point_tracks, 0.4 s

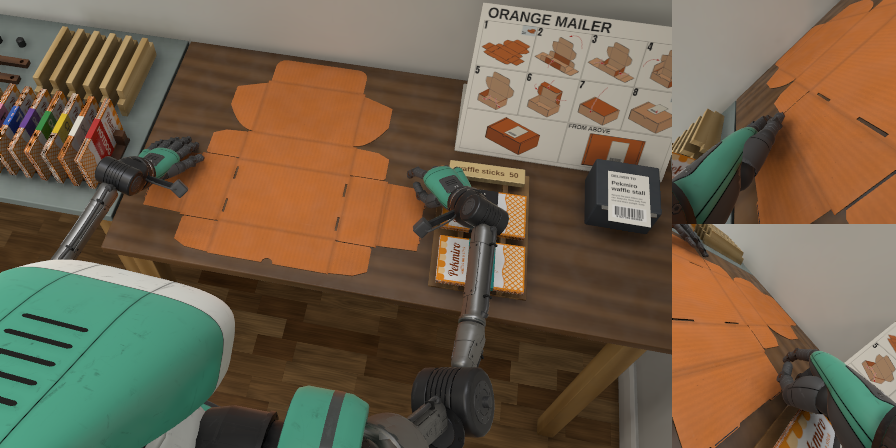R 183 -45 1334, -8 30 95, -33 -91 26, 0, tips 33 78 94, 29 110 121, 6 41 64, -10 37 59, -22 37 54. L -333 -76 1395, 1 47 88, -29 85 -45, 30, tips 56 -104 74, 27 -143 97, 4 -155 100, -18 -145 97, -40 -123 85. Base. Camera 1890, -1 -52 -85
0: (441.3, 177.9, 1.220)
1: (429.2, 204.6, 1.331)
2: (425.5, 195.6, 1.336)
3: (0.033, 0.078, 0.094)
4: (0.029, 0.110, 0.121)
5: (0.006, 0.041, 0.064)
6: (-0.010, 0.037, 0.059)
7: (-0.022, 0.037, 0.054)
10: (160.4, 153.5, 1.290)
11: (169.5, 196.1, 1.384)
12: (179.1, 176.3, 1.407)
13: (0.056, -0.104, 0.074)
14: (0.027, -0.143, 0.097)
15: (0.004, -0.155, 0.100)
16: (-0.018, -0.145, 0.097)
17: (-0.040, -0.123, 0.085)
base: (0.000, 0.000, 0.000)

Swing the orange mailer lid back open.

0: (431.8, 175.7, 1.215)
1: (422.2, 204.5, 1.325)
2: (419.7, 195.3, 1.331)
3: (0.033, 0.078, 0.095)
4: (0.029, 0.110, 0.122)
10: (160.8, 153.7, 1.293)
11: (169.7, 196.6, 1.386)
12: (178.8, 178.2, 1.409)
14: (0.027, -0.144, 0.097)
15: (0.004, -0.149, 0.107)
